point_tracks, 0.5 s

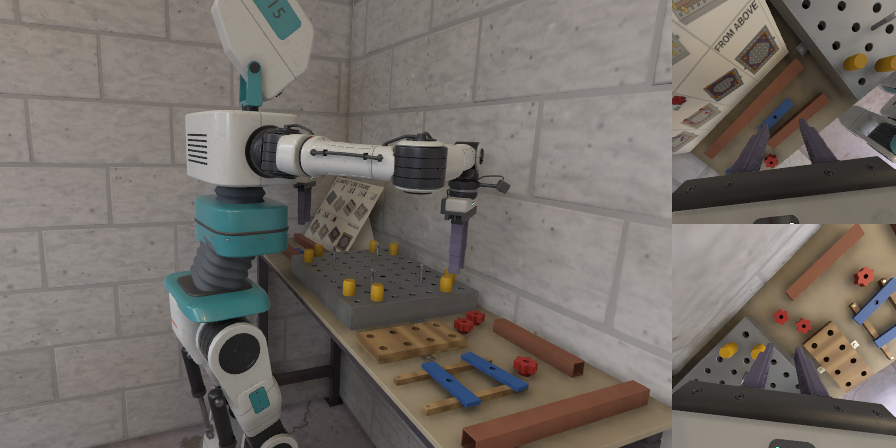R 286 99 1013, -3 98 20, -47 17 -87, 39. L -115 -15 1538, -4 98 19, -20 17 -96, 56. Base. Camera 424, 3 -98 -19
0: (460.0, 215.0, 0.989)
1: (458.2, 261.6, 1.039)
2: (452.7, 267.8, 0.988)
10: (304.1, 185.5, 1.515)
11: (300.0, 220.5, 1.501)
12: (305.9, 217.1, 1.574)
base: (0.000, 0.000, 0.000)

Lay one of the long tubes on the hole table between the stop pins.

0: (478.3, 225.8, 0.870)
1: (483.9, 280.3, 0.905)
2: (461.4, 283.3, 0.882)
10: (316.9, 191.6, 1.535)
11: (309.0, 224.9, 1.542)
12: (322.8, 223.6, 1.575)
